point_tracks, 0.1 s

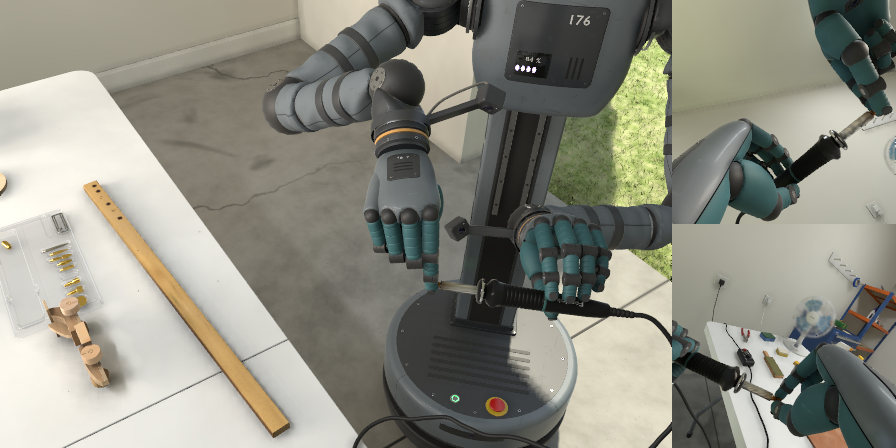R 99 57 724, 16 96 23, -15 26 -96, 0, tips 15 38 124, 16 55 126, 7 45 63, -10 42 56, -22 42 51. L 226 76 715, -9 73 -67, 2 68 74, 15, tips 15 -30 124, 21 -61 125, 4 -60 126, -12 -58 121, -28 -57 109. Camera 771, 0 -74 -67
0: (414.3, 165.5, 0.696)
1: (429.1, 274.3, 0.734)
2: (428.8, 280.6, 0.714)
3: (0.015, 0.038, 0.124)
4: (0.016, 0.055, 0.126)
5: (0.007, 0.045, 0.063)
6: (-0.010, 0.042, 0.056)
7: (-0.022, 0.042, 0.051)
10: (540.6, 212.7, 0.796)
11: (549.8, 306.6, 0.728)
12: (557.1, 286.1, 0.702)
13: (0.015, -0.030, 0.124)
14: (0.021, -0.061, 0.125)
15: (0.004, -0.060, 0.126)
16: (-0.012, -0.058, 0.121)
17: (-0.028, -0.057, 0.109)

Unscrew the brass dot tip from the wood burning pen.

0: (415.1, 163.5, 0.714)
1: (429.2, 275.3, 0.735)
2: (429.2, 278.8, 0.715)
3: (0.018, 0.062, 0.113)
4: (0.021, 0.030, 0.114)
6: (-0.011, 0.042, 0.056)
10: (540.6, 212.6, 0.796)
11: (551.4, 302.3, 0.722)
12: (555.7, 290.3, 0.707)
13: (0.015, -0.050, 0.117)
14: (0.021, -0.050, 0.122)
15: (0.004, -0.055, 0.123)
16: (-0.012, -0.055, 0.120)
